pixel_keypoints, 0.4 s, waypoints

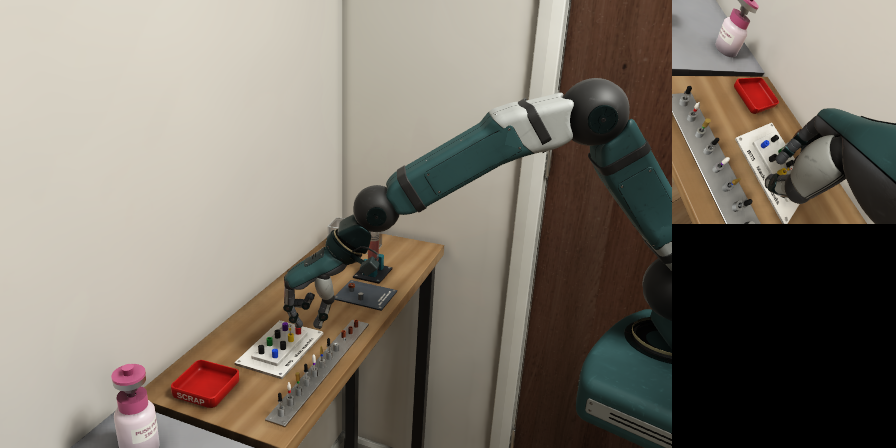R -48 168 1110, 0 92 39, -100 -3 6, 8, tips 15 31 124, 16 63 125, 7 44 74. Camera 661, 0 -92 -39

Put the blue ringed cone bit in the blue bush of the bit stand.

R483568480493663480474662480t500500500i500500500m500500500
